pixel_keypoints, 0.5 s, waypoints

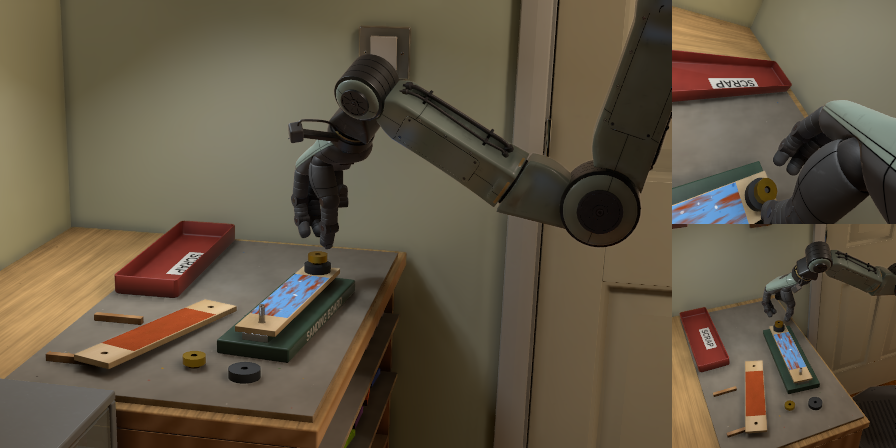R -25 10 1634, -1 96 27, -37 -25 90, 42, tips 19 26 149, 31 86 150, 8 87 150, -13 48 80. Camera 1407, 2 -96 -27

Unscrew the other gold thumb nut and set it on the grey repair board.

R482419504487543508475531500t501507499i500494500m500495499r500501499
